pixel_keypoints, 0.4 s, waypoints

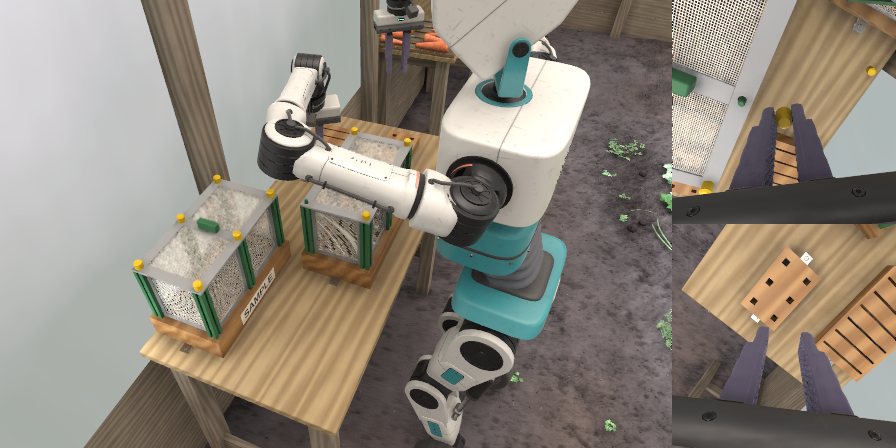R 175 -450 1474, 4 71 70, -99 14 -9, 32. L -56 -174 1277, 0 58 82, -99 14 -10, 17. Base. Camera 1025, -4 -71 -70

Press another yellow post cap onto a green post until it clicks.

R561206500568265500550268500 L494341483490396484499395483
